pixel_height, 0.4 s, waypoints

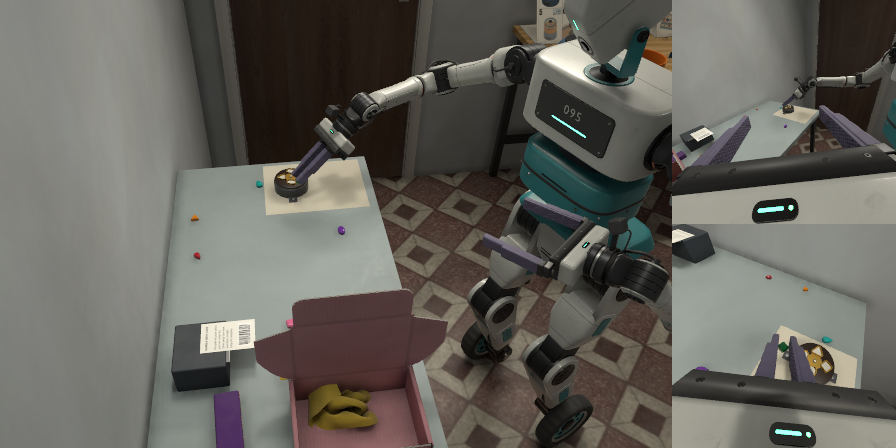R -101 990 1296, -69 64 -35, -45 0 89, 19. L 341 767 855, -69 12 71, 71 -6 70, 128. Base. Camera 1085, 0 67 74, 100 0 0

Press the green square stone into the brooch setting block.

R299174083500508500481 L509222318
